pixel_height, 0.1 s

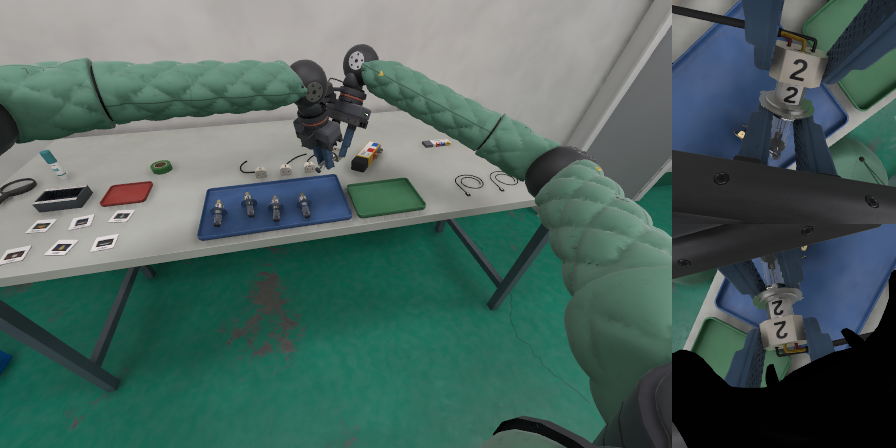R 1 357 685, -29 90 -34, -77 0 64, 34. L -28 373 649, 16 97 19, 77 0 -64, 19. Camera 502, 0 68 74, 100 0 0

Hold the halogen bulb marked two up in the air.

R336148145501500499490 L324161129500500500481
